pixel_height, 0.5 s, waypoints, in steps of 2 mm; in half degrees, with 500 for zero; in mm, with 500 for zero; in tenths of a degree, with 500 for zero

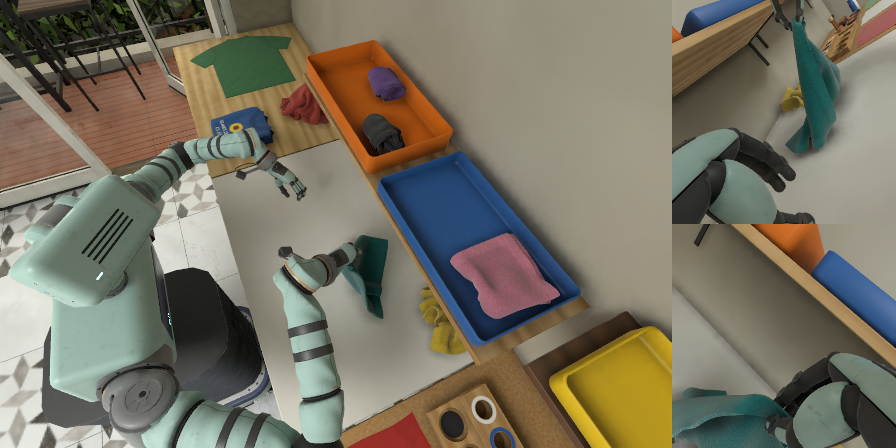R 31 694 309, 13 96 25, 82 -25 52, 1, tips 13 37 102, 17 51 105, 4 50 105. L -124 793 565, 20 96 -18, -90 25 36, 30, tips 12 -18 104, 18 -61 105, 3 -61 105. Base. Camera 1696, 1 86 51, 100 -1 0

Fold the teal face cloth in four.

R340241540501517506499t502513495i500486495m500493497 L292195451500500500501t500500500i500501500m500500500 B500500500
